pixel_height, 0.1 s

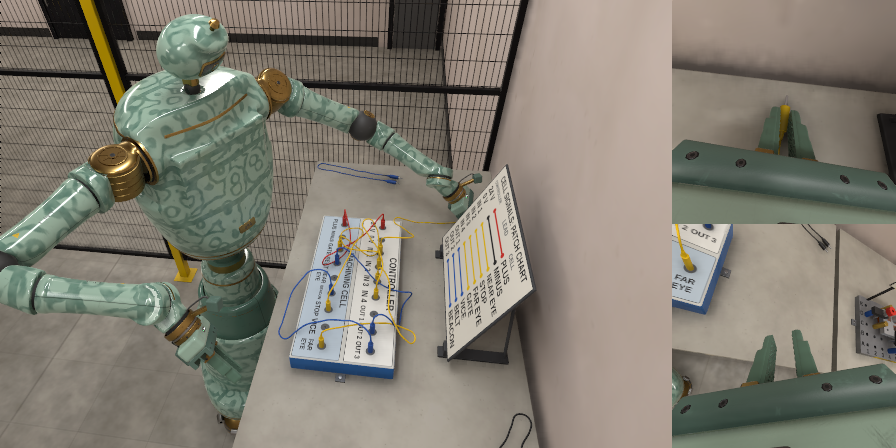R -223 837 499, 65 71 -28, 18 -50 -85, 22. L 442 1009 1127, 69 69 -20, -27 0 -96, 11. Base. Camera 1024, -2 67 74, 100 2 0

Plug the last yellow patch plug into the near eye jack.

R234371187 L480219019500500500489 B500500500
